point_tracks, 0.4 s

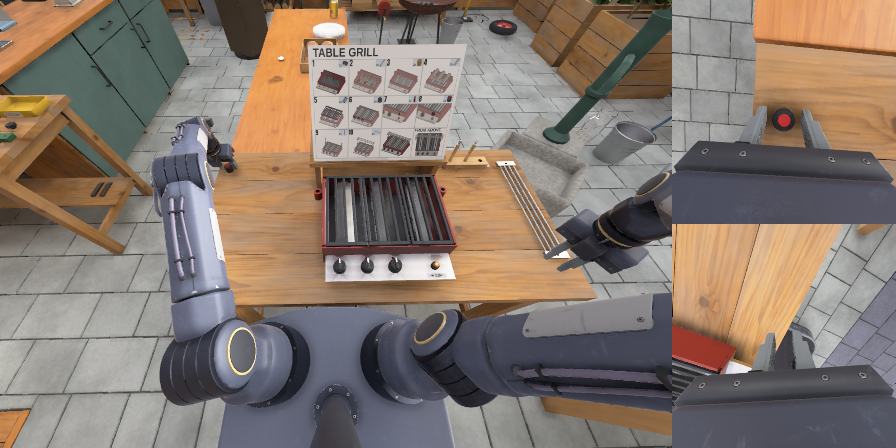R 495 81 528, 0 52 85, 52 73 -45, 22. L -419 -227 917, 0 21 98, 100 -2 1, 45. Base. Camera 1504, 0 -53 -85
0: (610.5, 233.1, 0.426)
1: (548.4, 251.9, 0.537)
2: (566.1, 267.0, 0.518)
10: (211.1, 148.5, 0.799)
11: (235.3, 164.3, 0.917)
12: (218.5, 164.6, 0.916)
base: (0.000, 0.000, 0.000)

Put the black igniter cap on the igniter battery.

0: (610.5, 233.1, 0.426)
1: (548.3, 252.0, 0.537)
2: (566.1, 267.1, 0.518)
10: (211.4, 149.3, 0.802)
11: (230.3, 165.0, 0.919)
12: (223.9, 165.1, 0.919)
